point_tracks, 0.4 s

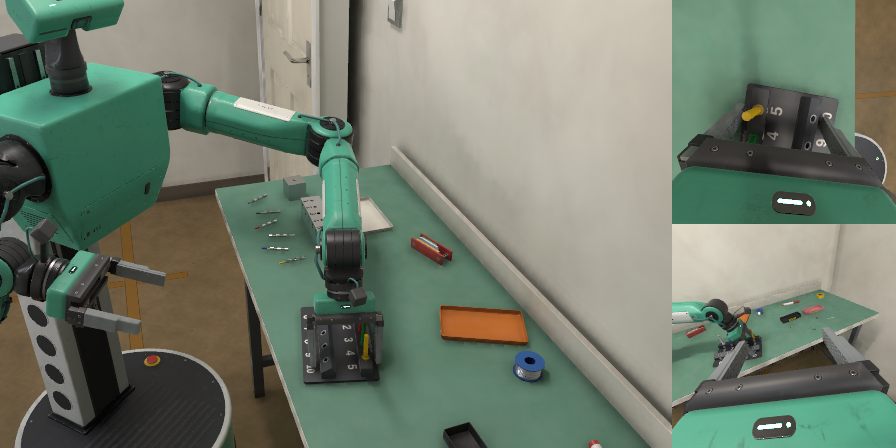R -277 112 937, 97 24 6, -6 47 -88, 110. L 18 250 1206, 2 98 17, -100 4 -7, 110. Camera 857, 1 -86 -51
0: (61.9, 280.5, 0.930)
1: (157.6, 275.7, 0.995)
2: (129.1, 327.1, 0.880)
10: (343.3, 294.7, 1.185)
11: (309.9, 358.5, 1.201)
12: (379.2, 354.9, 1.211)

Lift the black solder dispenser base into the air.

0: (61.7, 280.5, 0.930)
1: (157.4, 275.7, 0.995)
2: (128.9, 327.1, 0.880)
10: (343.4, 293.9, 1.186)
11: (310.0, 357.6, 1.202)
12: (379.3, 354.1, 1.211)
